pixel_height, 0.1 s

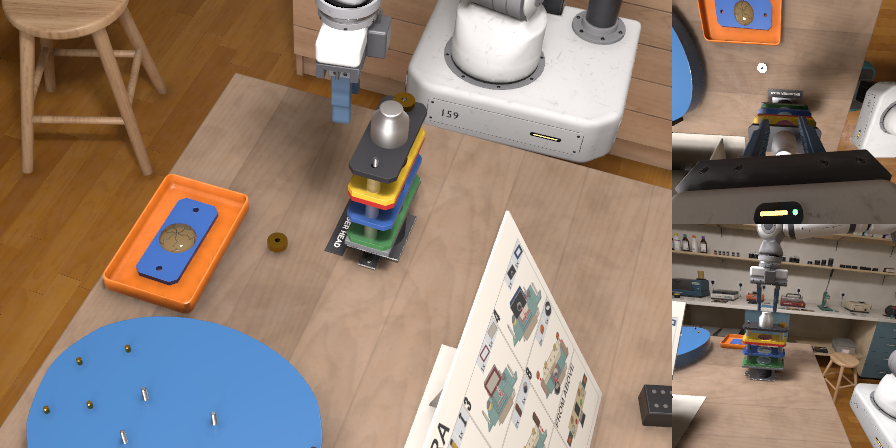R 23 787 852, 1 100 -1, 21 1 98, 40. Camera 1011, 1 76 64, 100 -2 0

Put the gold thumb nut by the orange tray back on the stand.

R320130183500459501500
